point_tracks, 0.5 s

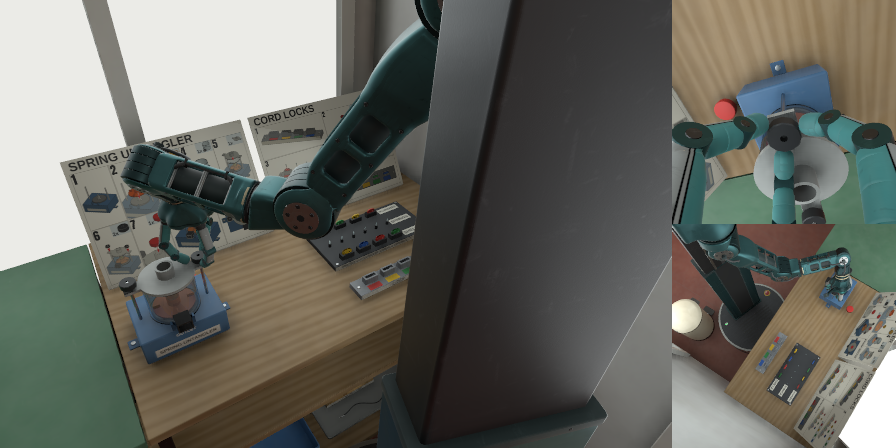R -273 61 906, 0 81 59, -24 57 -78, 31, tips 0 -24 152, 21 12 151, -20 12 151. Base. Camera 759, 0 -80 -60
0: (184.3, 203.5, 0.835)
1: (202.4, 246.3, 0.926)
2: (190.1, 262.4, 0.886)
3: (0.000, -0.024, 0.152)
4: (0.021, 0.012, 0.151)
5: (-0.020, 0.012, 0.151)
base: (0.000, 0.000, 0.000)

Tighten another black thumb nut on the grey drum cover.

0: (184.6, 203.9, 0.834)
1: (189.2, 248.5, 0.920)
2: (205.4, 260.1, 0.891)
3: (0.000, -0.025, 0.152)
4: (0.022, 0.012, 0.152)
5: (-0.022, 0.013, 0.153)
